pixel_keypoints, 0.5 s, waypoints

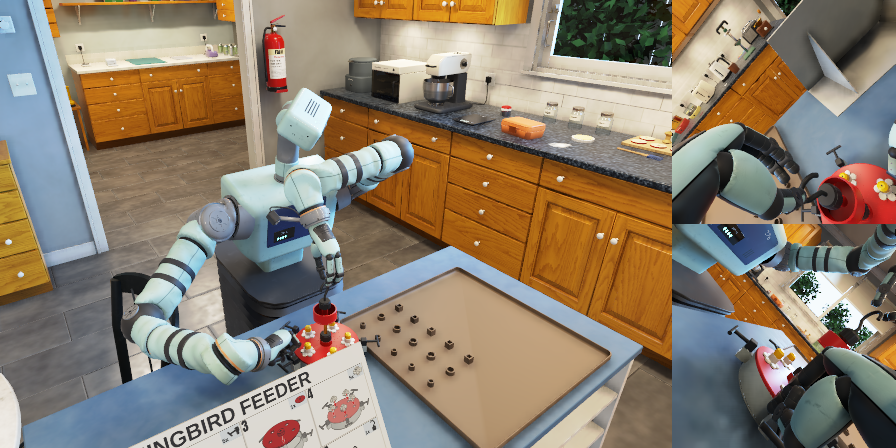R -101 291 1005, 29 66 69, 59 -69 41, 0, tips 18 37 68, 15 38 104, 5 37 63. L -20 113 971, 1 89 45, -61 -35 71, 14, tips 12 -26 104, 20 -53 106, 6 -53 105. Base. Camera 752, -1 -89 -45

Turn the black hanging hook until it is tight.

R434655502t501500500i500502500m500500500 L490517510485583513495597507t500500501i500500500m499500501 B500500501
